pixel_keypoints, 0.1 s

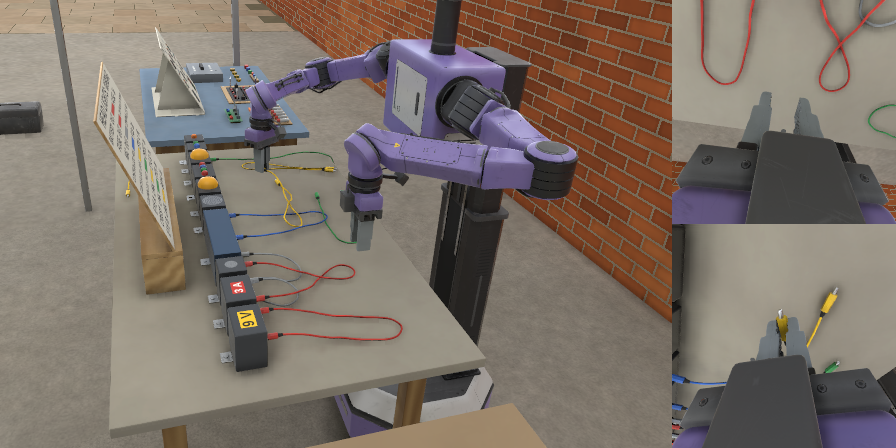R -219 -169 1749, -5 88 47, 59 -35 73, 11. L 51 35 1252, -5 88 48, -30 -47 83, 30. Base. Camera 1569, 5 -88 -47

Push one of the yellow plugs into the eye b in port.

R411351510411410511413405508 L527446500 B500500500
